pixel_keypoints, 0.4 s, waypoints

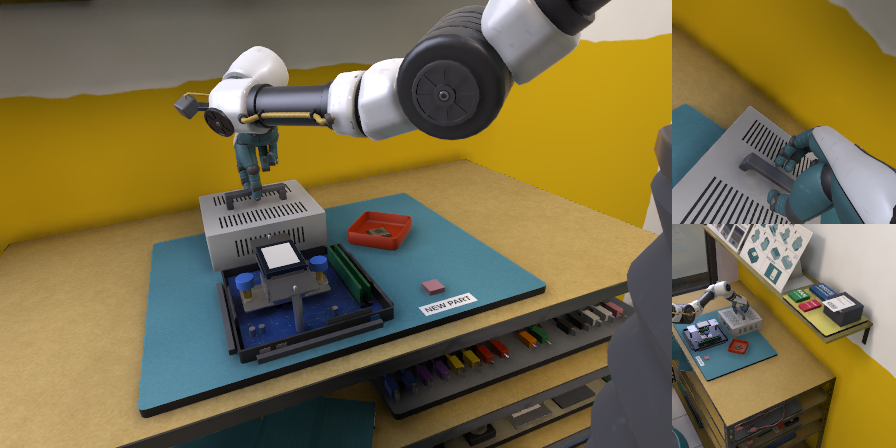R -149 -64 754, 7 90 42, -35 -38 86, 30, tips 15 24 124, 24 69 125, 6 69 125, -10 40 66, -21 39 59. Base. Camera 356, -7 -90 -42

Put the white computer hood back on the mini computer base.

R407348500420454497416439503t500499500i500501500m500501500r500500501l500500500 B500500500
